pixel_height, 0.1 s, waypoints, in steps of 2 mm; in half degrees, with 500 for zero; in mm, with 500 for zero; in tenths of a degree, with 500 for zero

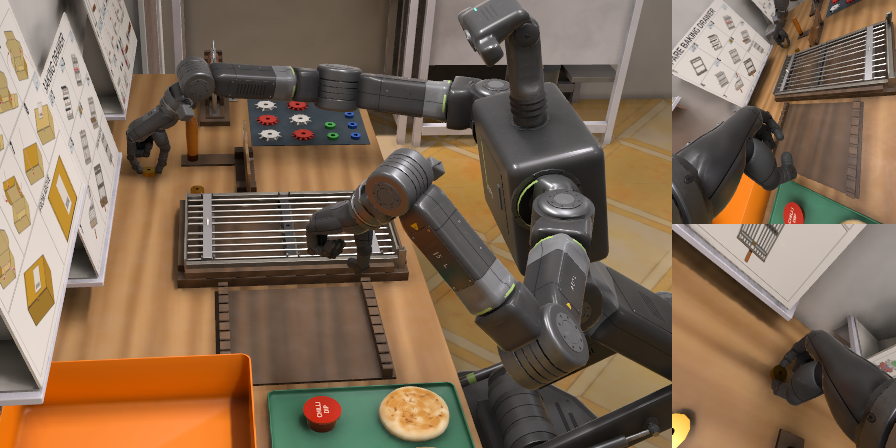R -347 965 1688, 0 100 0, -99 0 -12, 12, tips 15 27 124, 15 64 125, 6 44 72, -10 40 63, -21 40 57. L 46 797 1126, 0 100 0, 73 0 -68, 11, tips 18 -29 107, 17 -65 108, 6 -44 74, -10 -40 66, -22 -39 59. Base. Camera 1803, 3 54 84, 100 -5 0

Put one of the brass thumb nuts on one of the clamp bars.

R147153436500498500488t501508498i502492497m500500495r500500495l500500497 L340264503500500500499t500500501i500500500m500500500r500500500l500500500 B501500500
